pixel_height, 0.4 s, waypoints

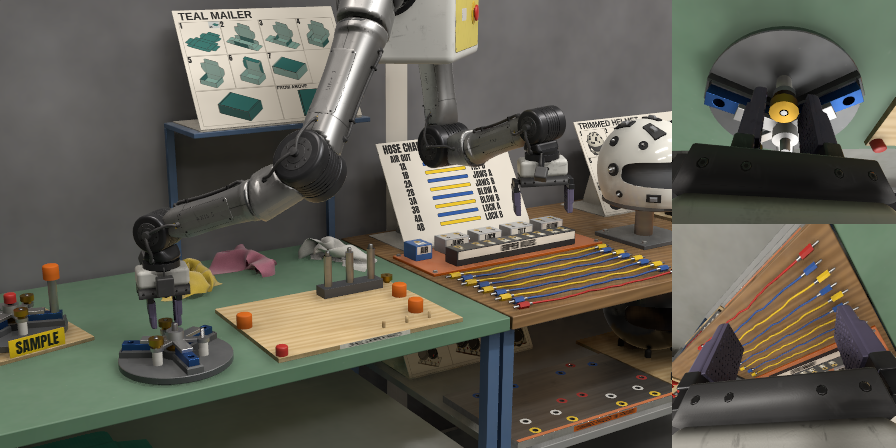R 423 451 1875, 6 100 3, -100 5 5, 94. L -335 600 1650, 0 100 0, 95 0 30, 34. Base. Camera 672, 0 25 97, 100 2 0

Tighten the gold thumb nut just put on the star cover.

R542206222 L164318071499395499500 B500500500
